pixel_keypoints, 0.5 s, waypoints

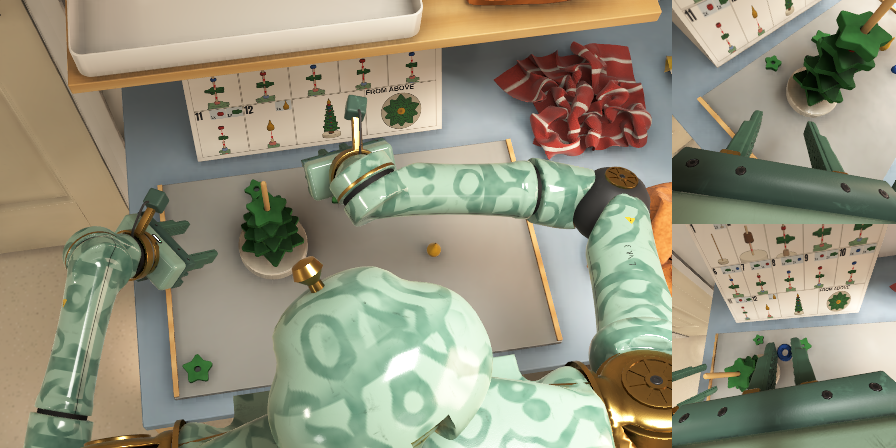R -2 -95 1219, -20 -26 94, 95 -27 12, 19. L -212 27 1325, 46 -10 88, 69 67 -28, 55. Base. Camera 1333, 0 -40 -92

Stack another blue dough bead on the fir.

R445452469418428472442417472 L307541500
